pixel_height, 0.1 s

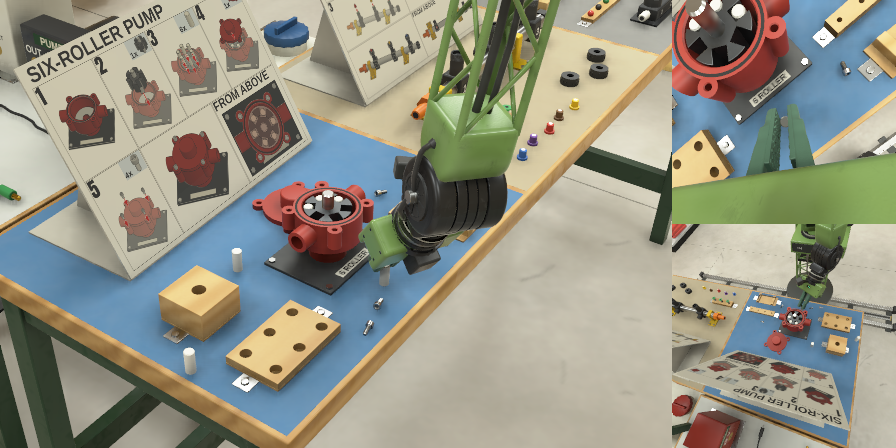R 65 768 970, -28 81 51, 88 0 47, 11. Camera 795, 1 59 81, 100 -1 0

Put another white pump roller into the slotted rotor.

R378243057500501500495
